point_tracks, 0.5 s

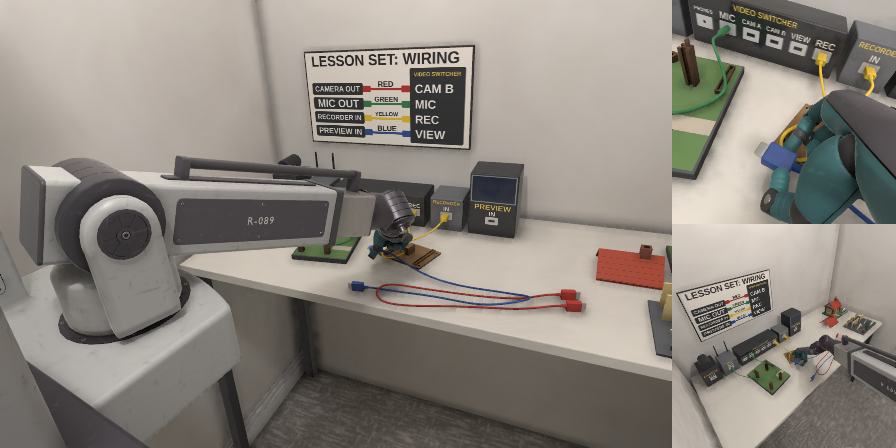R 102 71 1150, -30 74 60, 52 -40 76, 1, tips 17 32 104, 18 63 104, 7 33 70, -8 29 64, -17 31 56. Base. Camera 596, -8 -90 -43
0: (394.8, 215.1, 1.078)
1: (374.6, 253.8, 1.142)
2: (378.5, 249.9, 1.158)
3: (0.017, 0.032, 0.104)
4: (0.018, 0.063, 0.104)
5: (0.007, 0.033, 0.070)
6: (-0.008, 0.029, 0.064)
7: (-0.017, 0.031, 0.056)
base: (0.000, 0.000, 0.000)

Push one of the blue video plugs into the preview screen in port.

0: (397.2, 210.6, 1.069)
1: (376.8, 249.0, 1.136)
2: (380.8, 245.5, 1.151)
3: (0.018, 0.039, 0.101)
4: (0.020, 0.056, 0.101)
6: (-0.008, 0.029, 0.063)
7: (-0.017, 0.031, 0.058)
